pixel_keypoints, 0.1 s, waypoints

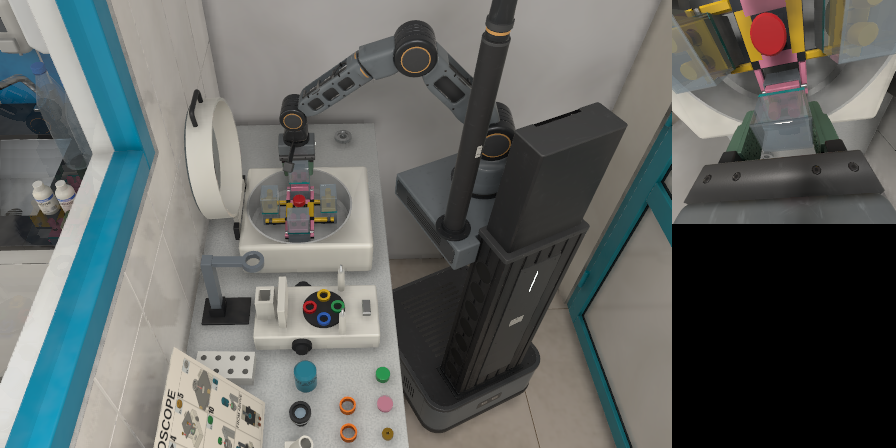R -103 -155 1549, 1 67 75, -100 3 -1, 56. Base. Camera 1228, 0 -67 -75

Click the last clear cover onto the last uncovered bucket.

R459370506474420506450421506 B500500500
